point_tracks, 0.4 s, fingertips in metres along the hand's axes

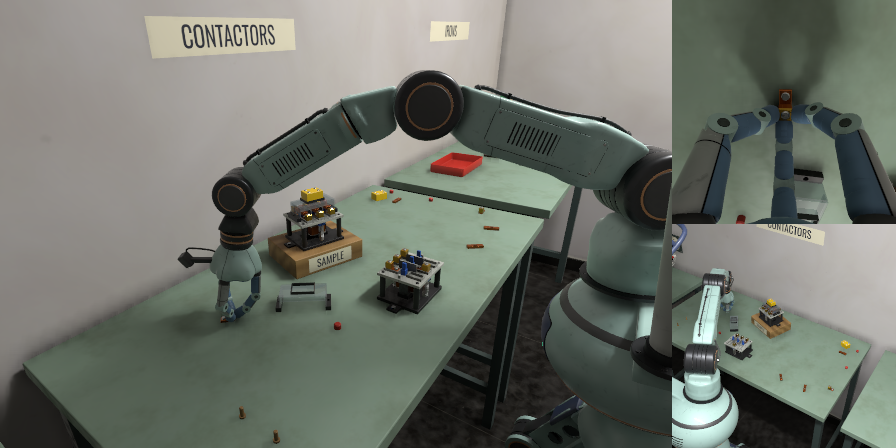R -200 173 836, -11 92 38, 32 -33 89, 7, tips 0 -13 146, 13 9 146, -5 3 145. Base. Camera 512, -3 -91 -41
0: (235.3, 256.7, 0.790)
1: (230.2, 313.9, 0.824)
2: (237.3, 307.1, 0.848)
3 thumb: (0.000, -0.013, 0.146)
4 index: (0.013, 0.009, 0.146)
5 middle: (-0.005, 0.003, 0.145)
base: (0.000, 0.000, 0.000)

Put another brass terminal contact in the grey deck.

0: (235.6, 254.6, 0.789)
1: (231.3, 311.2, 0.826)
2: (236.7, 306.0, 0.844)
3 thumb: (0.000, -0.007, 0.143)
4 index: (0.005, 0.003, 0.142)
5 middle: (0.001, 0.000, 0.142)
